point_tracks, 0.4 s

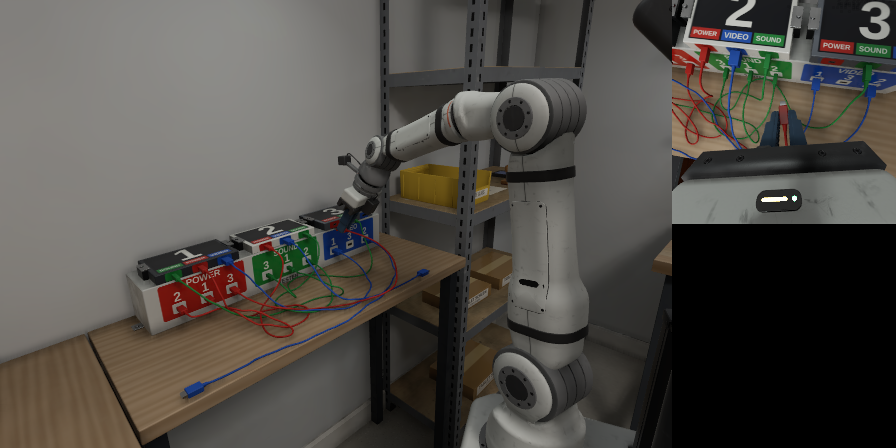R 21 6 1013, -39 73 56, 58 -27 76, 12. Camera 481, -5 -95 -31
0: (363.4, 188.5, 0.946)
1: (339.6, 227.0, 1.001)
2: (346.7, 223.5, 1.025)

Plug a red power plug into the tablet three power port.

0: (361.5, 189.4, 1.026)
1: (343.5, 222.9, 1.096)
2: (348.7, 221.2, 1.109)
